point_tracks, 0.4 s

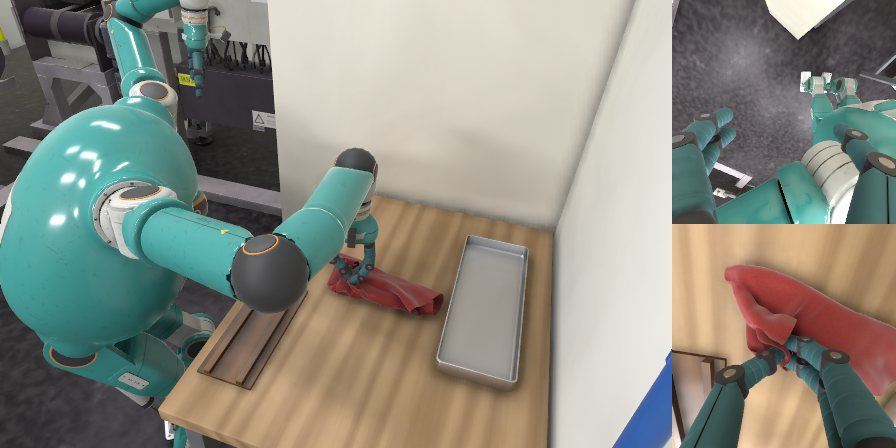R 31 96 977, -1 80 60, 99 8 -9, 0, tips 0 -6 146, 12 5 148, -12 3 147. L -349 -359 1271, -10 81 57, 25 58 -78, 106, tips 0 62 145, 12 -61 146, -12 -61 146. Base. Camera 1583, 1 -80 -60
0: (352.7, 223.0, 0.905)
1: (345.8, 271.9, 0.978)
2: (356.0, 272.7, 0.976)
3: (0.000, -0.006, 0.146)
4: (0.012, 0.005, 0.148)
5: (-0.012, 0.003, 0.147)
10: (194.7, 32.7, 1.202)
11: (198.4, 90.8, 1.221)
12: (196.4, 72.9, 1.320)
13: (0.000, 0.062, 0.145)
14: (0.012, -0.061, 0.146)
15: (-0.012, -0.061, 0.146)
base: (0.000, 0.000, 0.000)

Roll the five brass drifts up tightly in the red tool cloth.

0: (352.1, 223.6, 0.900)
1: (345.2, 273.0, 0.972)
2: (355.5, 273.2, 0.972)
3: (0.000, 0.020, 0.131)
4: (0.012, -0.018, 0.135)
5: (-0.012, -0.018, 0.136)
10: (194.8, 32.8, 1.202)
11: (198.4, 90.9, 1.221)
12: (196.4, 73.0, 1.320)
13: (0.000, 0.063, 0.145)
14: (0.012, -0.061, 0.147)
